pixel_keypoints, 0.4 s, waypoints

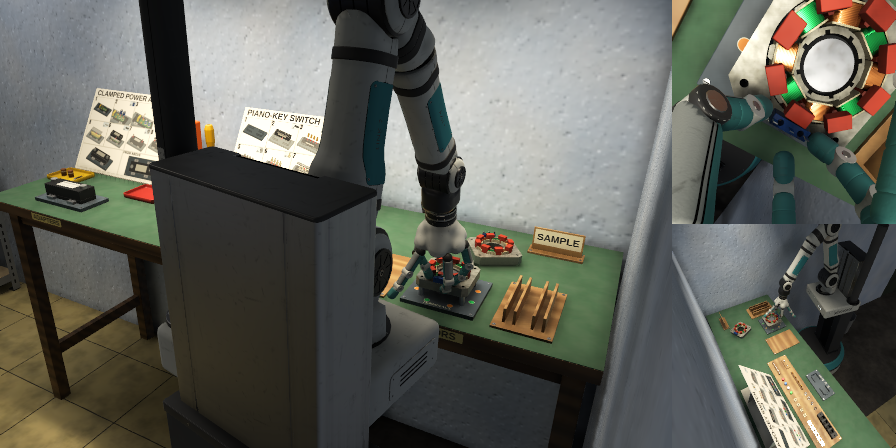R 216 113 1178, 9 82 56, 69 35 -63, 38, tips 0 -27 147, 113 -37 129, 16 22 146, -16 22 147, -110 -35 132. Base. Camera 644, 0 -92 -40

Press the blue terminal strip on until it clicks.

R603509500593572497612586503t500506499i500500500m497496501r502496500l497499497
